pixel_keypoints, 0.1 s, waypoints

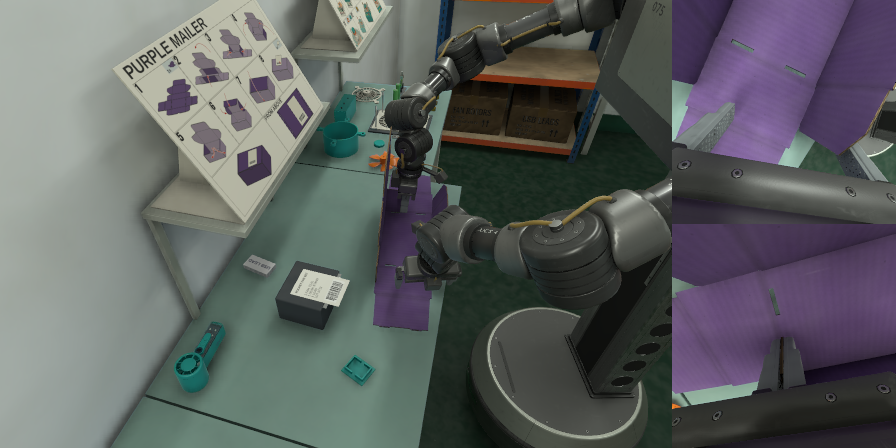R 192 -48 1243, -1 73 69, -18 67 -72, 2. L 206 135 1034, 3 42 91, 100 -7 0, 110. Base. Camera 841, -5 -73 -68

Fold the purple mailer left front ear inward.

R570428510567474511565484506 L577565503591576513540595495 B500500500
